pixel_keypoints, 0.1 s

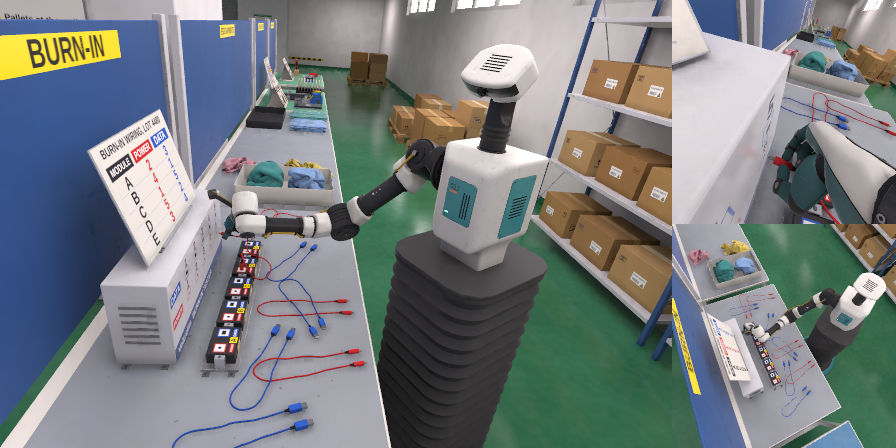R -372 42 1369, -48 78 40, 3 -44 90, 0, tips 18 35 106, 19 56 108, 7 45 62, -10 43 55, -22 42 51. Base. Camera 1619, 8 -89 -44

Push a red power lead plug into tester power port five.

R403475500390518504391516497t501507496i501493496m500499501r499500500l500500500 B500500500
